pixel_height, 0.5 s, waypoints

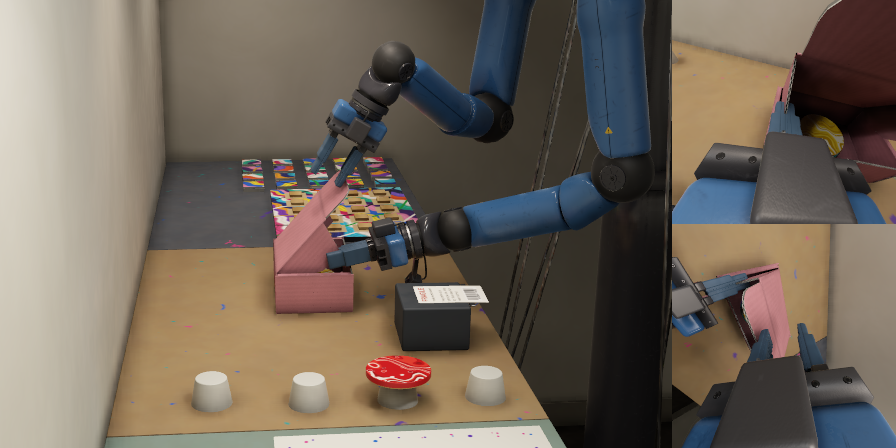R -11 483 1867, -50 87 -4, -86 -50 -8, 38. L -1 621 1802, -97 21 -11, -12 -4 99, 2. Base. Camera 717, 0 30 96, 100 0 0

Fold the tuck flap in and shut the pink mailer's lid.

R327176228499500500500 L332259093500500498498 B500500500
